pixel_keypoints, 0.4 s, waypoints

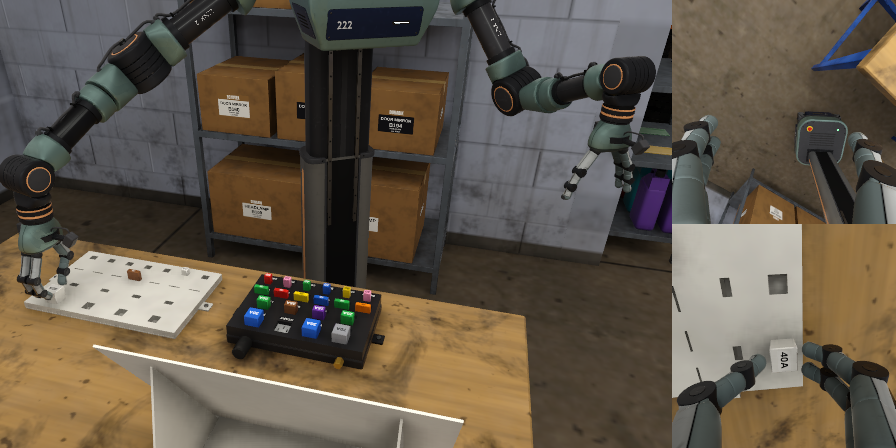R -572 123 1084, -3 90 43, -26 41 -87, 35, tips 0 -27 145, 12 26 146, -12 25 147. L 546 -75 1129, -1 87 49, -94 15 -30, 126, tips 0 75 145, 12 -74 147, -12 -74 147. Base. Camera 678, 1 -87 -48

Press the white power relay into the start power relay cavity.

R207514503226585497212601509t500508500i500495500m500492500 L772364500729452500784438500 B500500500
